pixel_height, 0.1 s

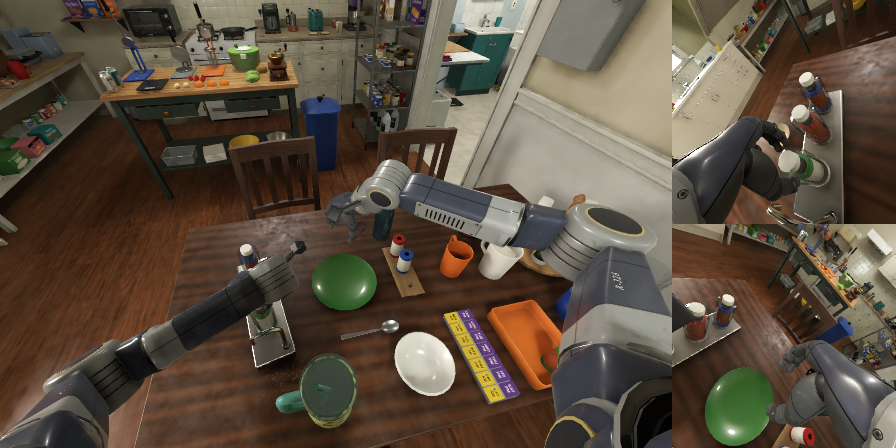R 16 489 459, 0 100 0, -58 0 81, 57, tips 15 11 124, 24 83 126, 6 83 125, -10 40 66, -22 39 60. L -196 595 320, 0 100 -1, 86 0 -51, 44, tips 15 -17 124, 23 -76 126, 6 -76 125, -10 -40 66, -21 -39 59. Base. Camera 778, 0 71 70, 100 0 0

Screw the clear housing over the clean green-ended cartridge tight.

R341230289t500500500i500501500m500500500r500500500l500500500 L256299183500501500488t500491500i500509500m500509500r500500500l501501499 B500500500
